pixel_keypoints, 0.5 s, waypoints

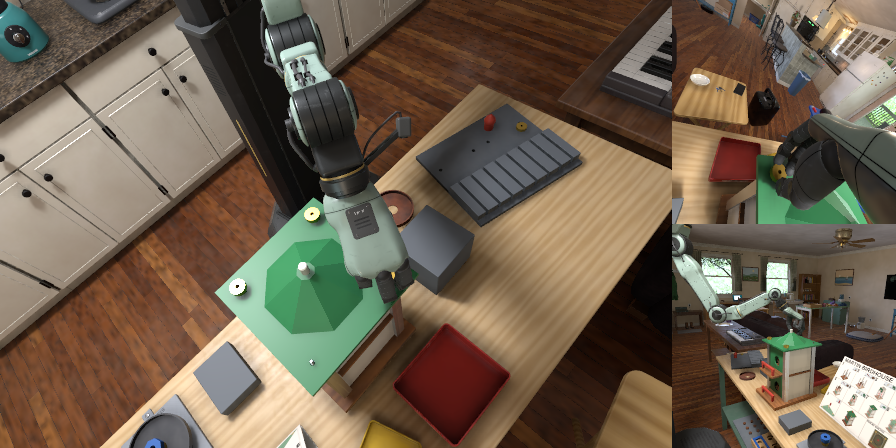R 79 73 618, 18 50 85, 27 80 -53, 13, tips 13 40 147, 32 74 150, 7 69 148, -13 51 68. Base. Camera 915, -18 -50 -85

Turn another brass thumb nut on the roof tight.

R545513499547551504556587495t502494500i499506500m500508500r500499502 B500500500
